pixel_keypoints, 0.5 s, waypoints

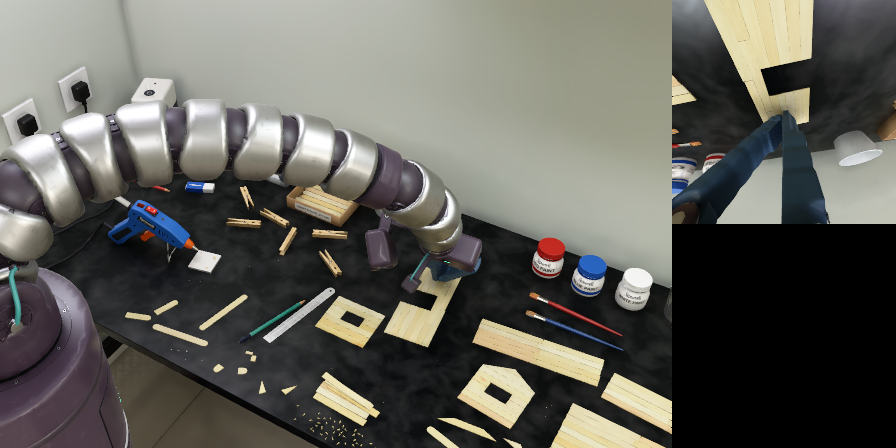R 202 92 1450, 15 37 92, -90 -32 28, 0. Camera 1807, 0 -75 -67

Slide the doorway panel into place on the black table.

R609505540619532538607526539
